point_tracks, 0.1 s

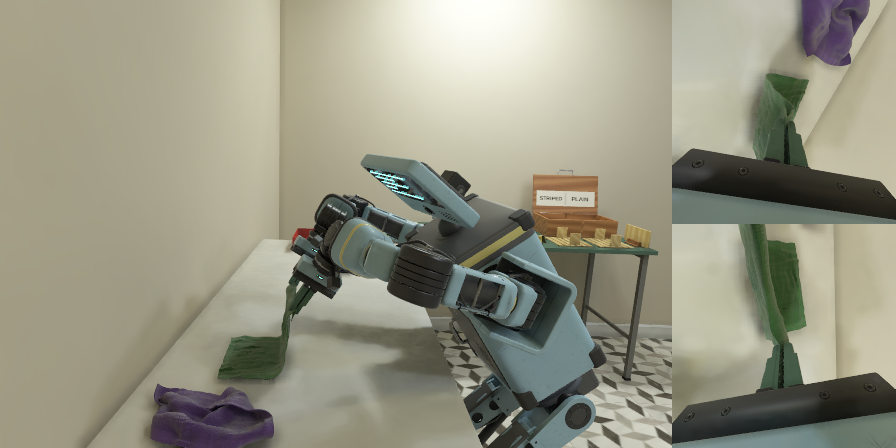R -119 164 1374, -51 86 -5, -84 -51 -20, 3. L -98 202 1171, -56 80 23, -83 -52 -20, 3. Base. Camera 597, 3 -98 -19
0: (314.8, 244.4, 1.379)
1: (296.6, 282.6, 1.376)
2: (289.7, 278.7, 1.371)
10: (322.0, 267.8, 1.143)
11: (290.6, 303.7, 1.168)
12: (298.6, 308.3, 1.173)
base: (0.000, 0.000, 0.000)

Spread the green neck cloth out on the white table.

0: (321.8, 252.3, 1.385)
1: (306.2, 291.4, 1.383)
2: (299.8, 288.3, 1.379)
10: (330.2, 277.2, 1.147)
11: (302.2, 315.0, 1.175)
12: (309.7, 318.5, 1.179)
